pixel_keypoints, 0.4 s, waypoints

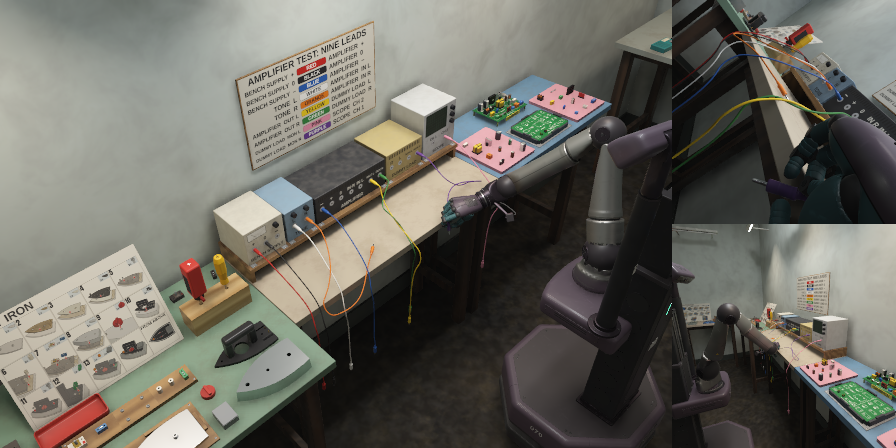R 367 11 2004, -54 61 58, -76 -5 -65, 10, tips 17 29 105, 18 64 107, 6 43 74, -10 40 65, -21 39 59. Base. Camera 2113, -6 -76 -65

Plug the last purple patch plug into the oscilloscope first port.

R632470500610504499607503502t500504501i500497500m500500501r500500501l501500500 B500500500
